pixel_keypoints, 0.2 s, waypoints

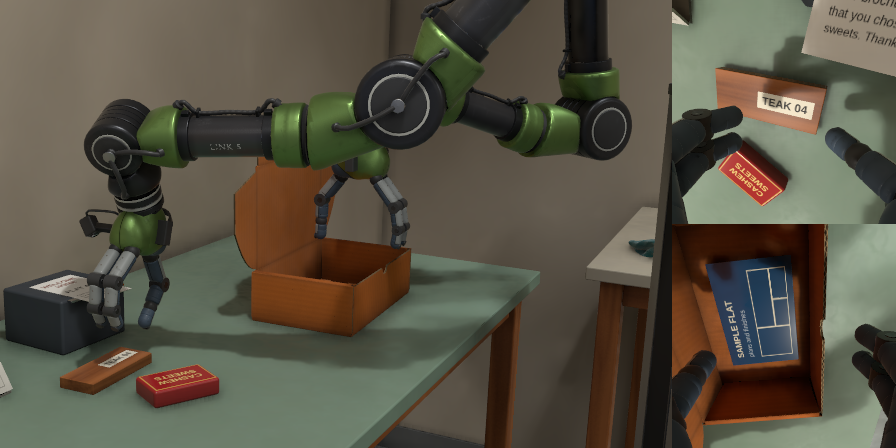R 35 14 1444, -1 98 21, 92 9 -38, 110, tips 0 -64 146, 12 63 146, -12 63 147. L -265 123 1205, -14 99 -5, 36 10 93, 63, tips 0 41 140, 12 -39 140, -12 -40 141. Base. Camera 455, 3 -97 -22

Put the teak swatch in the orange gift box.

R523396500488508498557517502t500510500i500489500m500490500 L298502495303640501275645493t500500500i500500500m500500500 B500500500
